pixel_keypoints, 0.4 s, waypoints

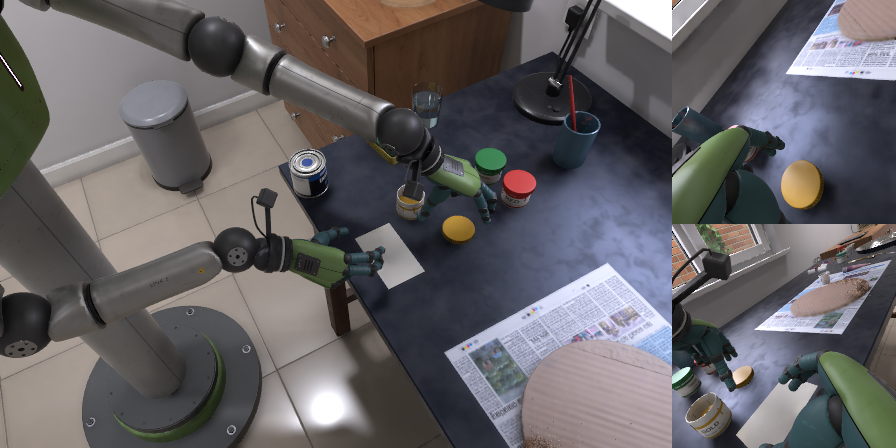R 42 35 933, 63 -23 74, 73 48 -48, 67, tips 15 6 125, 23 88 126, 6 88 125, -10 40 66, -21 39 60. L 217 -16 965, 6 60 79, -100 0 8, 96, tips 15 12 123, 23 -106 124, 6 -106 125, -10 -40 66, -21 -39 60. Camera 823, -7 -60 -80

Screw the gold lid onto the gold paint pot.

R477555513506509508539544511t500500500i500500500m500500500l500500500 L623427513584493512647493511t500500500i499500500m500500500r500500500l500500500
